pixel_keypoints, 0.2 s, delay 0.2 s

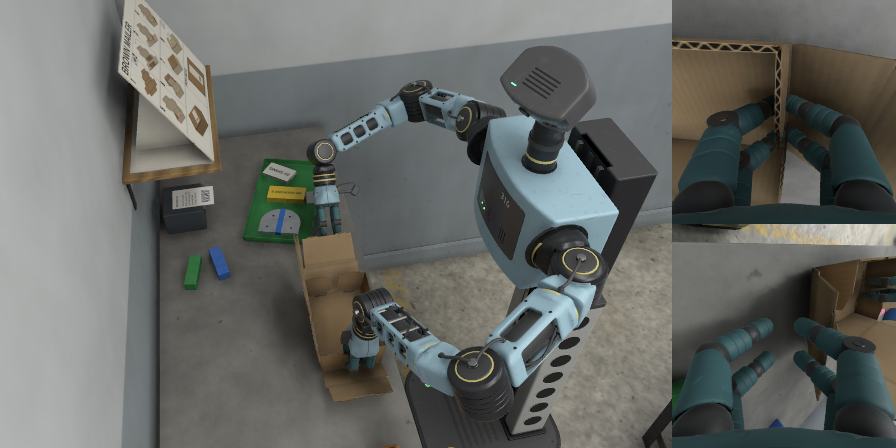R -15 31 1610, 11 99 7, 11 6 -99, 18, tips 18 -17 131, 19 17 131, -19 17 131, -19 -17 131. L 44 311 1396, -14 65 75, 20 76 -62, 0, tips 18 6 129, 19 -6 130, -19 -4 131, -19 9 130. Base. Camera 1249, -1 -70 -72

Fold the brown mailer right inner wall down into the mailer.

R487452449490516468493525454t500489500i500511500m500511500r500489500 L527660500519706500517694500t500477485i500536470m500538467r500464472 B500500500
